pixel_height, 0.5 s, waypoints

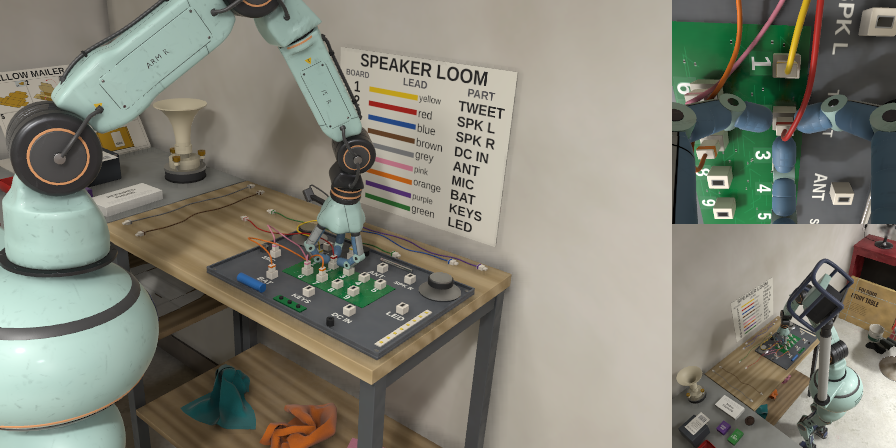R 7 581 1172, -12 98 13, 94 7 35, 18, tips 0 -18 132, 14 9 132, -14 8 131. Base. Camera 603, 1 39 92, 100 -2 0

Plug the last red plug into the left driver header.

R332240067500487499508t500497501i504502501m496503501 B500500500
